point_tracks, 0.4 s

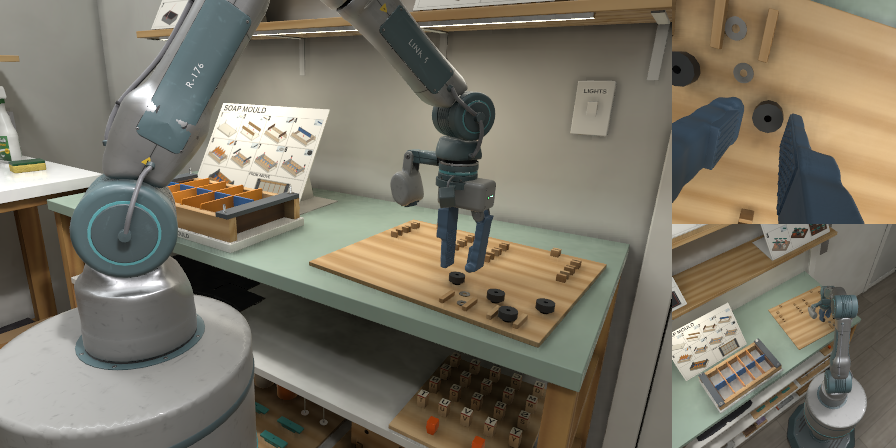R 201 63 832, 0 95 31, -74 -21 64, 34. Base. Camera 359, 1 -95 -30
0: (455.2, 192.3, 0.795)
1: (463.6, 263.0, 0.815)
2: (436.2, 255.1, 0.849)
base: (0.000, 0.000, 0.000)

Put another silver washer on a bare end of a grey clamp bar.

0: (453.6, 207.0, 0.802)
1: (461.8, 276.7, 0.822)
2: (434.6, 268.3, 0.856)
